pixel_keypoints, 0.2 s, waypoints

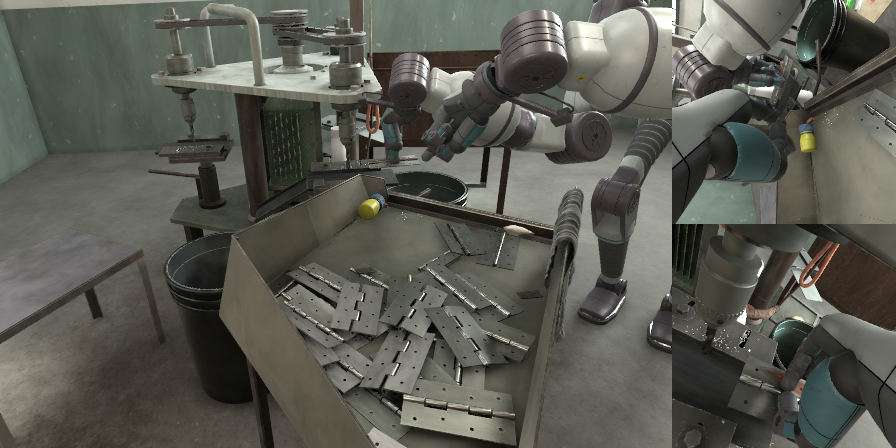R 141 -156 1193, 3 89 46, 3 -46 89, 0, tips 24 48 133, 27 71 135, 8 56 78. L 158 -108 830, -58 73 36, -2 43 -90, 0, tips 44 -96 117, 40 -136 149, 7 -50 80. Camera 1020, -4 -89 -45

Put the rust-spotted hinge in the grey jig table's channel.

R555336503554409500553403505t502511494i502491495m500500500 L635324502588409502587404502t500500500m500500500
